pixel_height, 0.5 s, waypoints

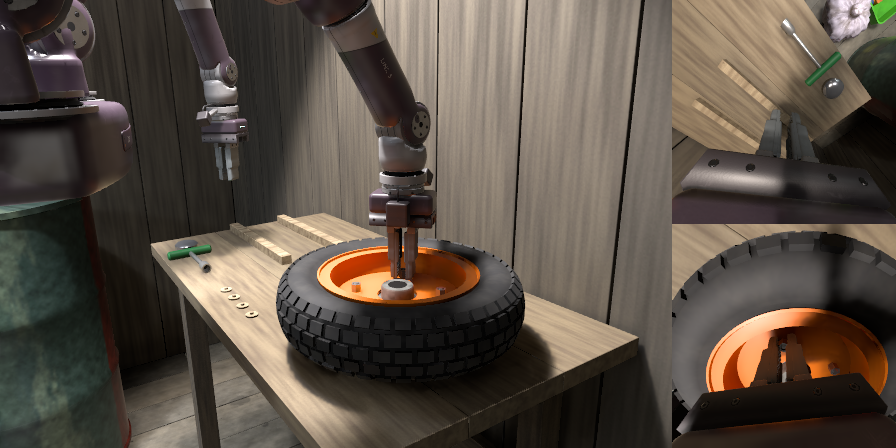R 94 286 762, -1 100 -2, 94 0 -33, 12. L -253 193 1165, 0 100 0, -90 0 43, 13. Base. Camera 380, -1 27 96, 100 4 0

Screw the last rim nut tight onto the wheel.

R401267095500499500515 L228173187500501500500 B500500500
